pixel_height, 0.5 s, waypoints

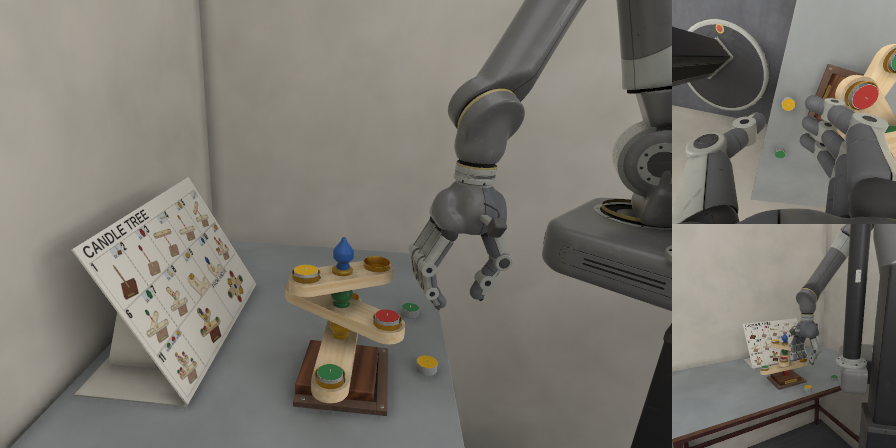R 206 353 682, -3 100 0, -100 -3 -9, 50, tips 0 -37 176, 30 36 178, 0 35 178, -30 36 178. Base. Camera 544, 1 34 94, 100 -3 0

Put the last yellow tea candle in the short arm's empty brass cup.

R428343056500543501499t500500499i500500500m500499500r500500500 B500500500
